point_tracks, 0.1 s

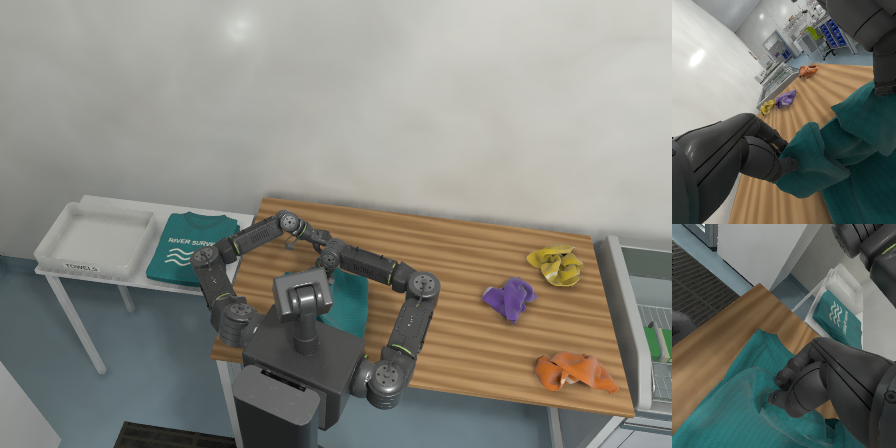R -61 223 1823, 22 71 67, -95 1 30, 2, tips 12 22 104, 17 37 103, 4 38 105, -11 39 103, -24 40 92. L -31 108 1933, 23 69 69, -97 11 21, 0, tips 16 -33 104, 17 -48 106, 2 -44 105, -10 -39 102, -23 -40 92. Base. Camera 1651, 3 -69 -72
0: (307.0, 266.7, 1.743)
1: (319.6, 290.9, 1.819)
2: (313.2, 290.8, 1.826)
3: (0.012, 0.022, 0.104)
4: (0.017, 0.037, 0.103)
5: (0.004, 0.038, 0.105)
6: (-0.011, 0.039, 0.103)
7: (-0.024, 0.040, 0.092)
10: (317.5, 230.6, 1.850)
11: (323.3, 254.3, 1.935)
12: (329.0, 253.7, 1.930)
13: (0.016, -0.033, 0.104)
14: (0.017, -0.048, 0.106)
15: (0.002, -0.044, 0.105)
16: (-0.010, -0.039, 0.102)
17: (-0.023, -0.040, 0.092)
base: (0.000, 0.000, 0.000)

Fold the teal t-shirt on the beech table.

0: (307.3, 266.8, 1.742)
1: (319.4, 291.0, 1.819)
2: (313.7, 290.9, 1.825)
3: (0.016, 0.053, 0.091)
4: (0.015, 0.022, 0.095)
5: (0.004, 0.029, 0.100)
7: (-0.023, 0.041, 0.092)
10: (317.7, 230.6, 1.849)
11: (323.4, 254.4, 1.934)
12: (329.1, 253.8, 1.930)
13: (0.017, -0.063, 0.088)
14: (0.016, -0.029, 0.097)
15: (0.004, -0.035, 0.100)
16: (-0.009, -0.036, 0.100)
base: (-0.003, 0.007, -0.002)
